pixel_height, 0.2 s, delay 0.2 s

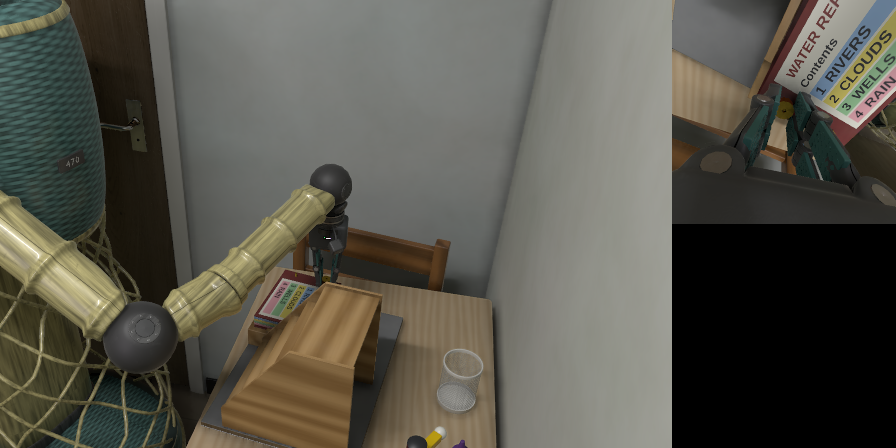R 19 864 1118, 0 100 0, -100 0 8, 18. Camera 974, 3 55 84, 100 -5 0

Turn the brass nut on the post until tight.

R325273109500494500513
